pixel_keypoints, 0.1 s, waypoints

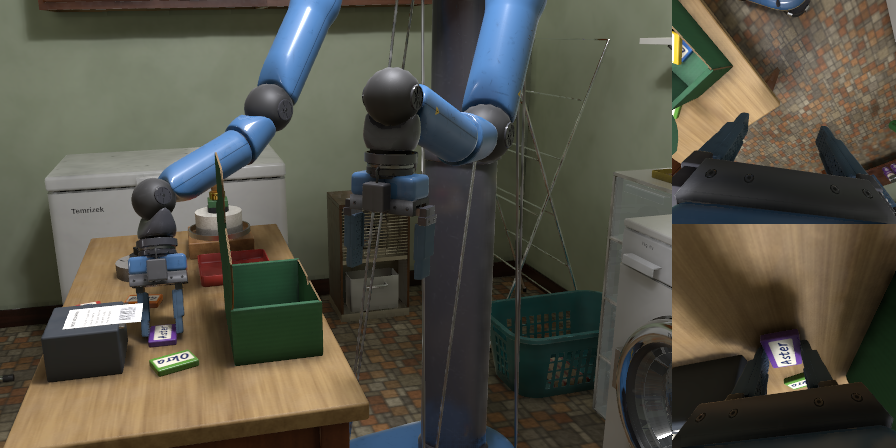R -295 177 1169, 10 99 -14, 98 -8 18, 45. L 70 53 938, -1 98 20, 84 12 -53, 94. Base. Camera 1351, -2 -96 -27

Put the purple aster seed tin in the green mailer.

R322503505311608506343603504 L553425500 B500500500
